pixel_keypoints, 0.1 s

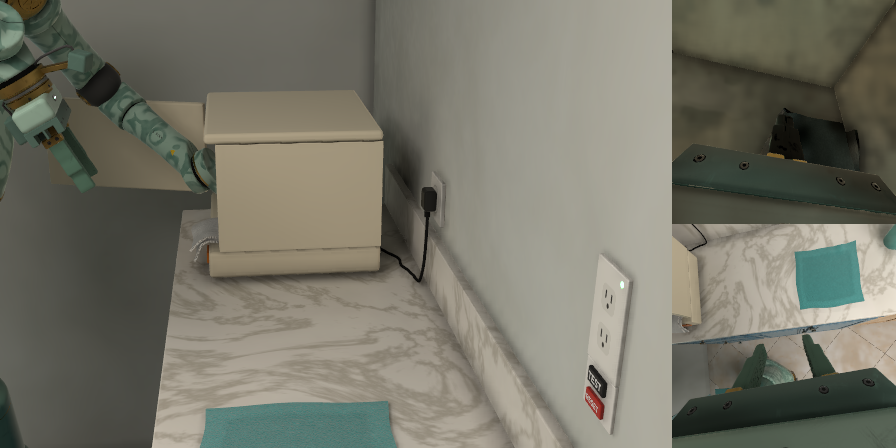R -334 -65 1173, 46 80 40, 20 34 -92, 50. L -82 -19 1795, 87 42 26, 11 36 -93, 0. Camera 1549, 1 -94 -34

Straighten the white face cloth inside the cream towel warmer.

R197311500 L407449500
